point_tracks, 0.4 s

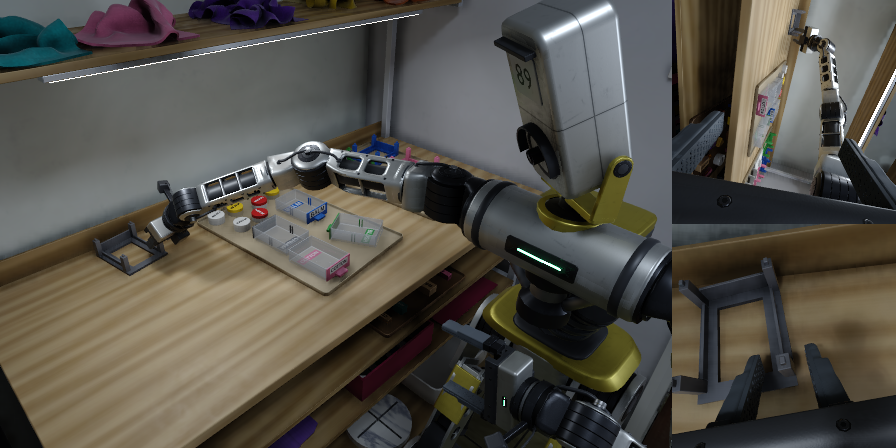R -442 38 1242, -57 39 72, 58 -42 69, 40. L 183 212 780, -65 -25 71, -11 -90 -41, 110. Base. Camera 738, 1 -85 -53
0: (174.5, 219.2, 1.156)
1: (148.2, 243.8, 1.222)
2: (168.2, 233.1, 1.263)
10: (521.7, 396.2, 0.694)
11: (451.0, 324.0, 0.753)
12: (451.7, 389.6, 0.807)
base: (0.000, 0.000, 0.000)

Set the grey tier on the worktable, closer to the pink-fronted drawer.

0: (174.9, 221.5, 1.159)
1: (148.7, 245.9, 1.225)
2: (168.6, 235.2, 1.266)
10: (521.8, 395.9, 0.694)
11: (451.1, 323.8, 0.753)
12: (451.7, 389.4, 0.807)
